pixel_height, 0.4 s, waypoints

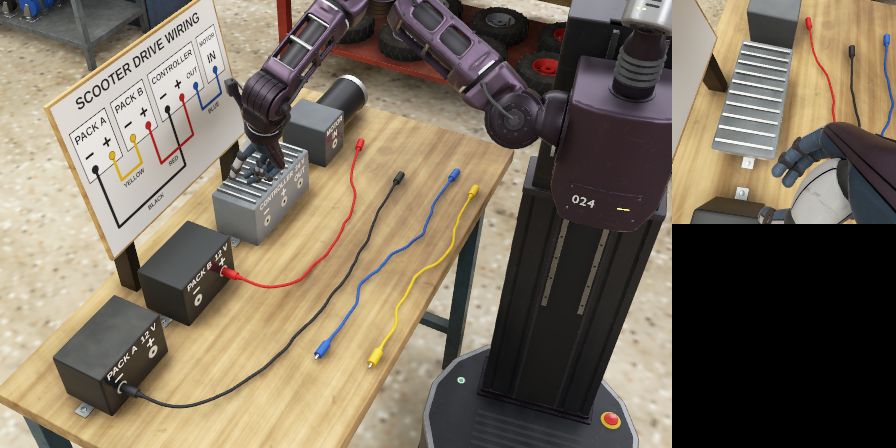R -170 864 1054, -62 77 -16, 59 59 55, 26, tips 12 20 104, 20 59 105, 6 58 105, -8 34 55, -18 33 50. Base. Camera 1072, 0 68 73, 100 0 0

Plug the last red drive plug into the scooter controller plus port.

R241175207500499499501t500500500i500500500m499500500r500500499l501500500 B409527416
